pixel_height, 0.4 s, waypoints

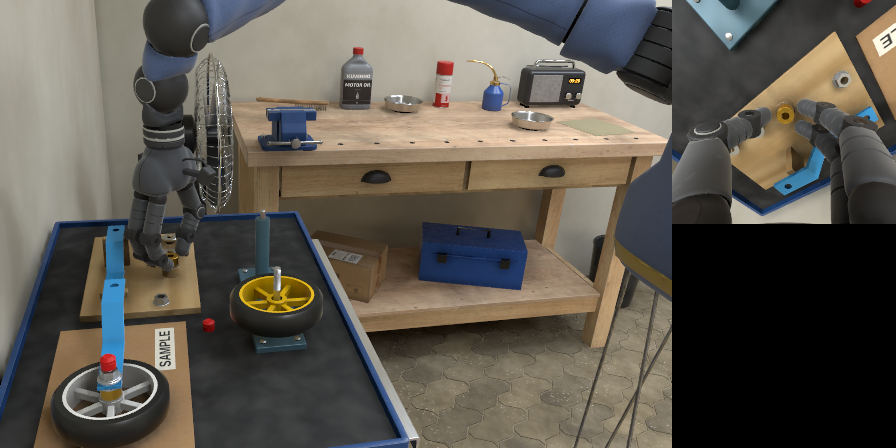R -238 478 960, 0 100 0, -48 1 -88, 31, tips 0 -27 177, 15 26 178, -15 26 178. Camera 531, 2 40 92, 100 -5 0

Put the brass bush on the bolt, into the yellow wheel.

R170252048500500500501t500500500i500500500m500500500
